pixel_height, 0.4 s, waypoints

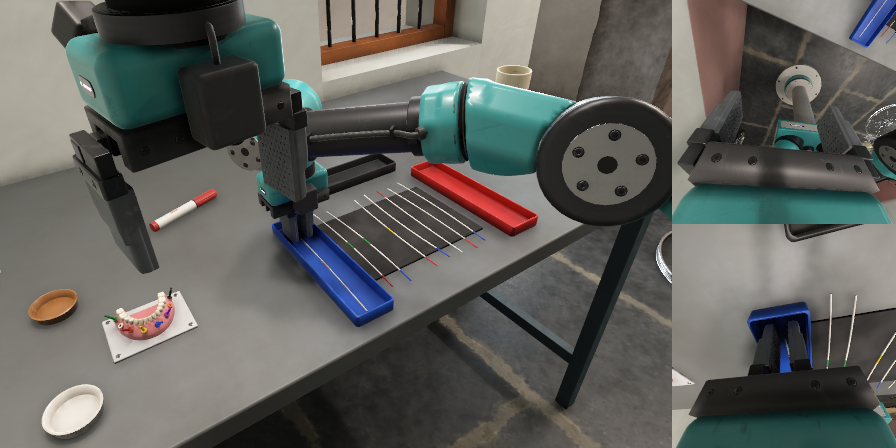R -79 425 604, -1 100 2, 85 0 53, 14. L -82 152 244, 0 100 0, 75 0 66, 94. Camera 445, -2 57 82, 100 4 0

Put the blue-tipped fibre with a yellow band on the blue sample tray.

R296213050500500500540
